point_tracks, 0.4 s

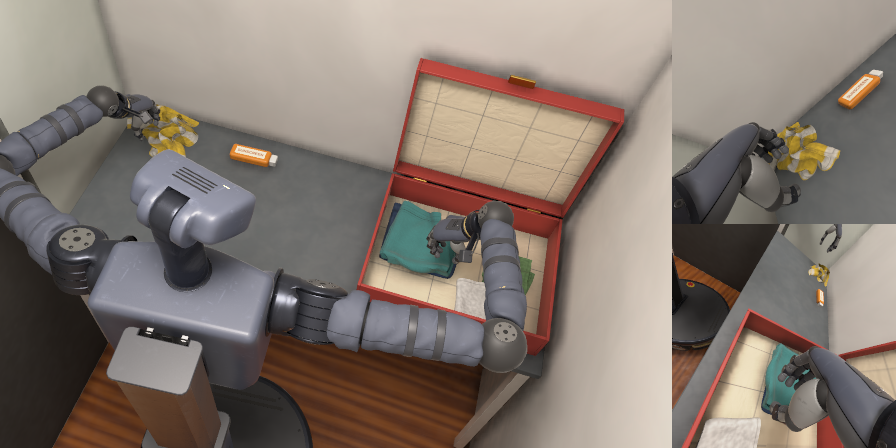R 266 76 1519, 13 60 79, -83 -37 42, 30, tips 15 24 124, 21 69 125, 4 70 125, -12 70 121, -28 72 109. L -511 -259 1713, -6 54 84, -39 76 -52, 47, tips 15 -16 124, 21 -78 125, 4 -78 125, -13 -78 121, -28 -80 109. Base. Camera 1484, 7 -55 -83
0: (446.2, 224.9, 1.424)
1: (455.3, 258.8, 1.508)
2: (436.4, 250.7, 1.529)
3: (0.015, 0.024, 0.124)
4: (0.021, 0.069, 0.125)
5: (0.004, 0.070, 0.125)
6: (-0.012, 0.070, 0.121)
7: (-0.028, 0.072, 0.109)
10: (137.7, 96.0, 1.612)
11: (139.7, 136.0, 1.695)
12: (153.1, 119.3, 1.730)
13: (0.015, -0.016, 0.124)
14: (0.021, -0.078, 0.125)
15: (0.004, -0.078, 0.125)
16: (-0.013, -0.078, 0.121)
17: (-0.028, -0.080, 0.109)
base: (0.000, 0.000, 0.000)

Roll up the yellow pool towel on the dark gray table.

0: (438.3, 209.6, 1.413)
1: (443.0, 250.3, 1.491)
2: (420.0, 235.7, 1.519)
3: (0.015, 0.015, 0.124)
4: (0.021, 0.077, 0.125)
5: (0.004, 0.077, 0.125)
6: (-0.012, 0.078, 0.121)
7: (-0.028, 0.080, 0.109)
10: (139.7, 100.3, 1.616)
11: (142.6, 138.4, 1.704)
12: (157.4, 122.7, 1.734)
13: (0.015, -0.017, 0.124)
14: (0.021, -0.076, 0.125)
15: (0.004, -0.077, 0.125)
16: (-0.013, -0.077, 0.121)
17: (-0.028, -0.078, 0.109)
